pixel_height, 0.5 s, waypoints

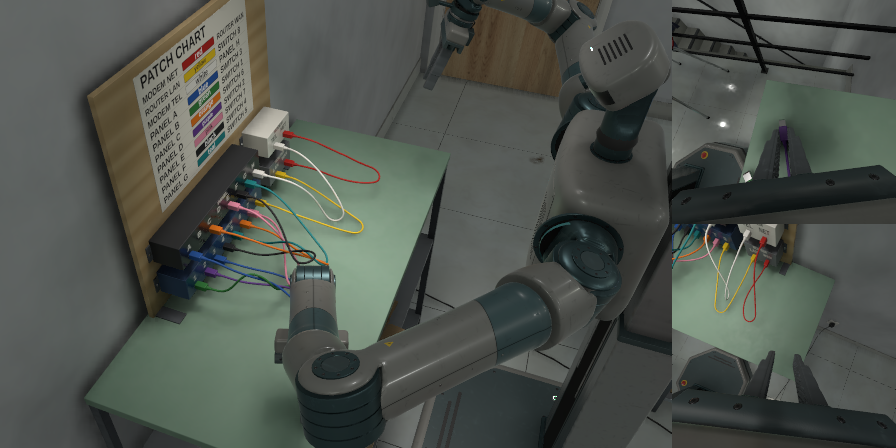R 252 784 1412, -31 95 2, 9 0 100, 34. L -26 1037 616, -1 91 -42, -100 0 1, 14. Base. Camera 1054, 1 67 74, 100 -2 0

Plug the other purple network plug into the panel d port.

R428079270500500500500 L309400048500504500486
